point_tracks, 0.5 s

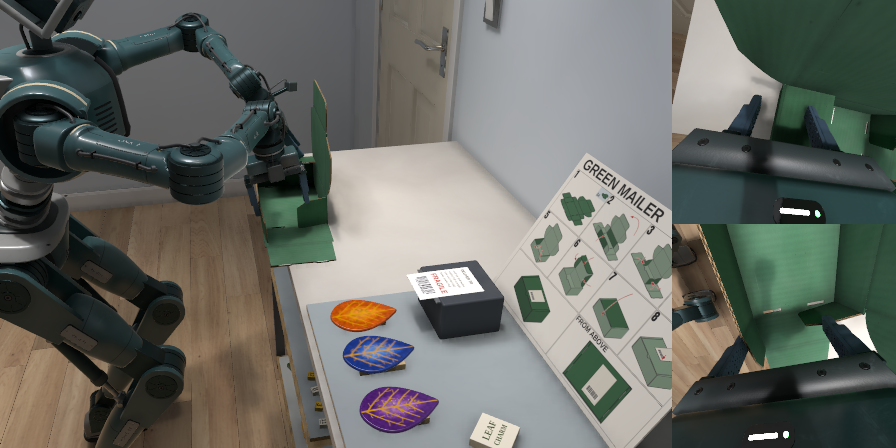R -121 -46 1366, 15 84 52, 95 -26 14, 101. L -100 -190 1554, 55 67 50, 19 48 -85, 61. Base. Camera 1479, 0 -87 -49
0: (269.2, 153.8, 1.304)
1: (253.9, 209.4, 1.358)
2: (306.6, 195.5, 1.375)
10: (266.8, 111.1, 1.494)
11: (297.6, 153.7, 1.520)
12: (293.4, 141.5, 1.589)
base: (0.000, 0.000, 0.000)

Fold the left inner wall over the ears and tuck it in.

0: (270.9, 157.3, 1.308)
1: (253.6, 212.3, 1.360)
2: (306.0, 200.0, 1.380)
10: (269.1, 136.2, 1.510)
11: (299.4, 177.5, 1.538)
12: (295.0, 165.2, 1.603)
